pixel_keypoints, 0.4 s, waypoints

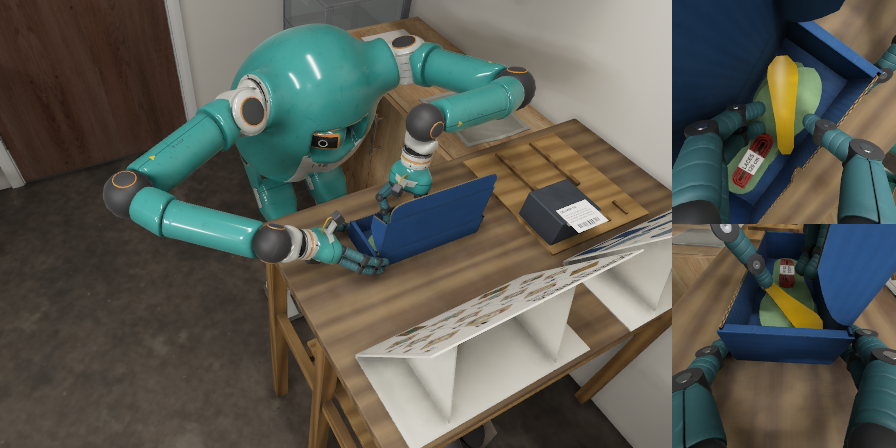R 58 47 1080, 75 4 66, 50 61 -62, 116, tips 0 -67 146, 12 66 147, -12 66 147. L 137 -4 1083, -13 80 58, -84 -41 37, 39, tips 0 29 145, 12 -27 146, -12 -27 147. Base. Camera 1716, 7 -66 -74

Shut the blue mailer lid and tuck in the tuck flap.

R484530501511503499543560503i500500500m500500500 L570388481553455487573469483t500499500i500500500m500500500 B500500500
